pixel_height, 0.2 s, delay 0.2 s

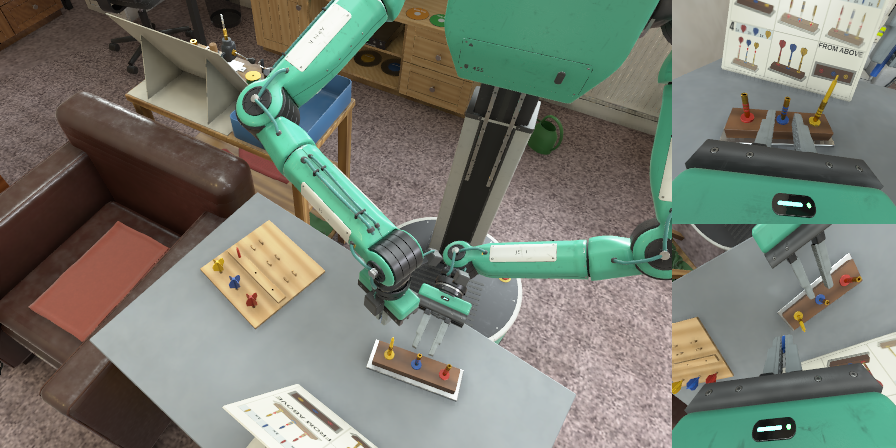R 93 850 411, 0 100 -1, 64 0 -77, 5. L 186 950 389, -45 27 -85, -88 1 47, 26. Base. Camera 1012, 0 80 60, 100 0 0

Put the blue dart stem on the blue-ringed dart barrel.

R416331165499419500495 L424345062 B500500500
